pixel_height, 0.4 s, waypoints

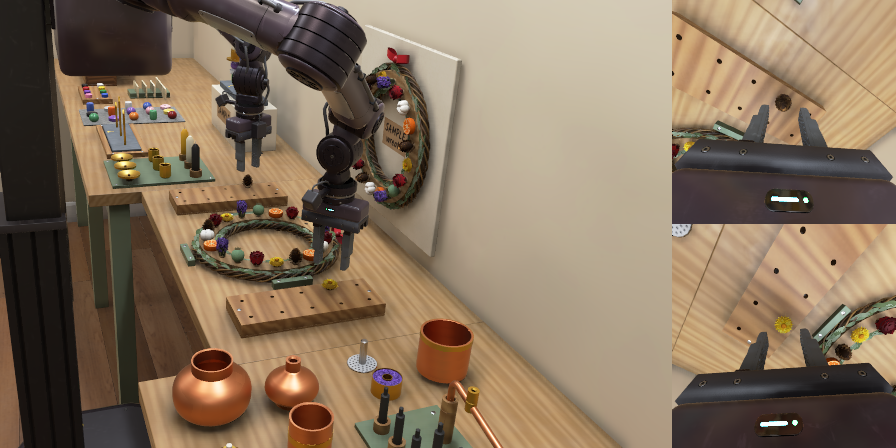R 33 577 1167, 0 100 0, -91 0 42, 42. L -176 578 1665, 0 100 0, 64 0 77, 39. Base. Camera 664, 3 40 92, 100 -7 0

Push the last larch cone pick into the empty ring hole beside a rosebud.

R331258087 L247170068 B500500500
